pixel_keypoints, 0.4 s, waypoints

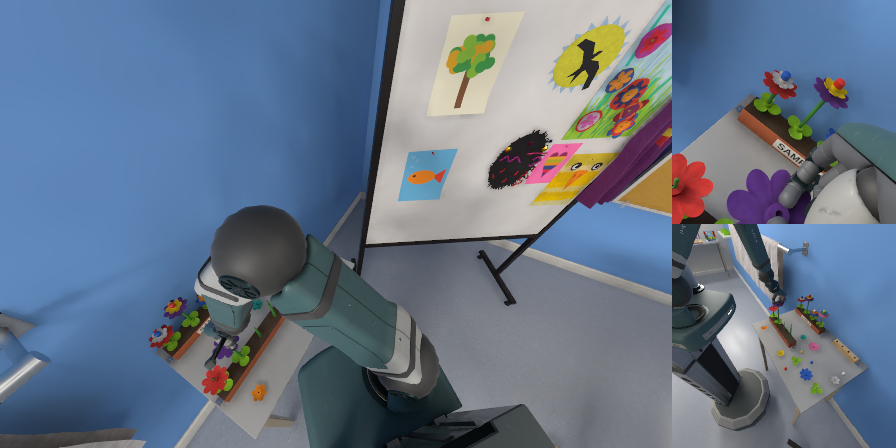R -327 360 671, 7 80 60, -88 -24 42, 4, tips 18 33 107, 18 59 108, 6 45 65. Base. Camera 962, 0 -67 -74

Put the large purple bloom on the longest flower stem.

R377649517394681518391678513t500502498i501497499m500500500 B500500500
